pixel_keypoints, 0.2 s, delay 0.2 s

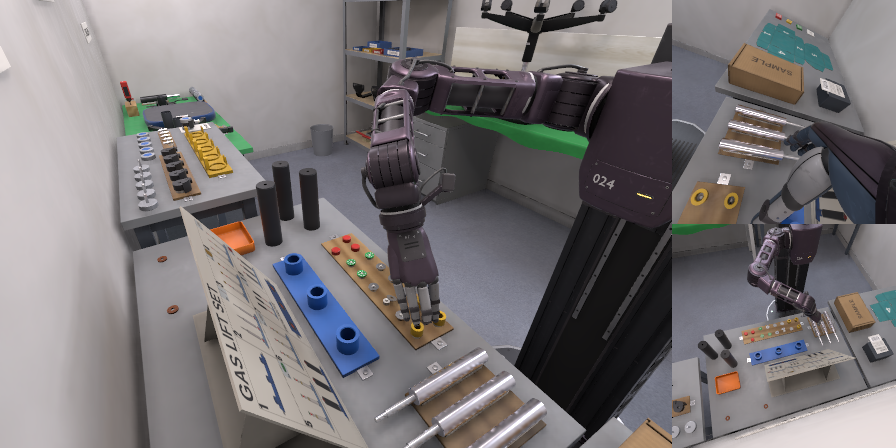R 135 102 540, 18 64 75, 12 74 -66, 81, tips 13 -10 103, 18 89 104, 3 90 105, -11 90 102, -24 88 86. Base. Camera 561, -2 -84 -54

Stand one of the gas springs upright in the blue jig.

R608579506589617490633688477 B500500500
